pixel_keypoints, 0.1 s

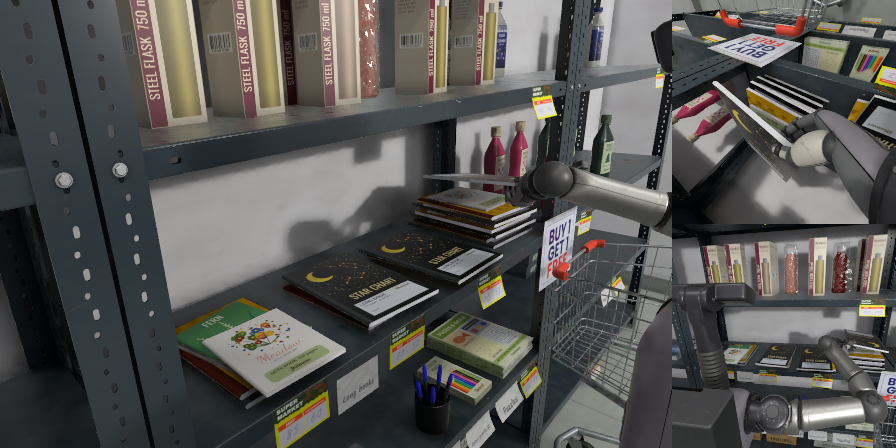R 429 -103 1112, -5 -55 83, 4 83 55, 5, tips 14 39 103, 17 57 104, 3 57 105, -10 55 101. Base. Camera 459, -5 -95 -32

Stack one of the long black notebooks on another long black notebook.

R696466488670424492668435488t503527482i500483495m501491497r501498499 B500500500
